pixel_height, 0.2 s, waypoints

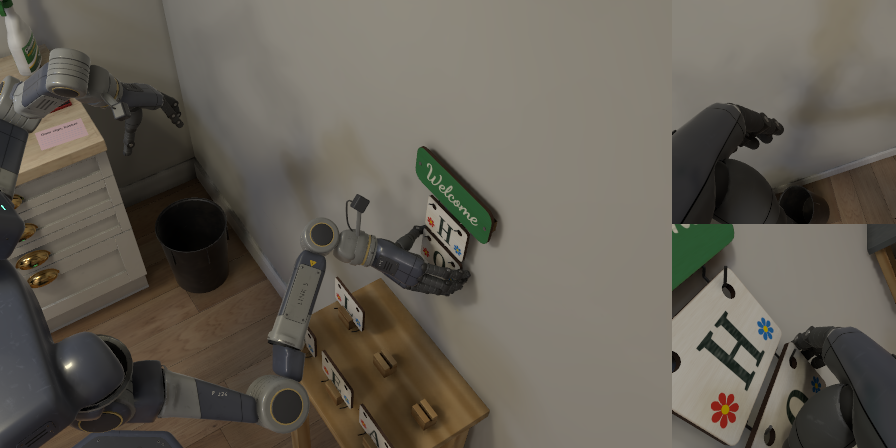R 198 1104 848, 82 31 49, 51 1 -86, 96, tips 15 -14 121, 21 113 119, 5 112 122, -12 112 118, -28 108 100. L -359 1003 1058, 0 100 0, -72 0 -70, 96, tips 15 12 123, 21 -106 124, 4 -106 125, -13 -107 122, -28 -104 102. Base. Camera 1428, 0 77 64, 100 0 0

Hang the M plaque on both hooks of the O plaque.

R442251324t498492497i500504498m500506497r500506496l501505496 L152134425500500500500 B500500500
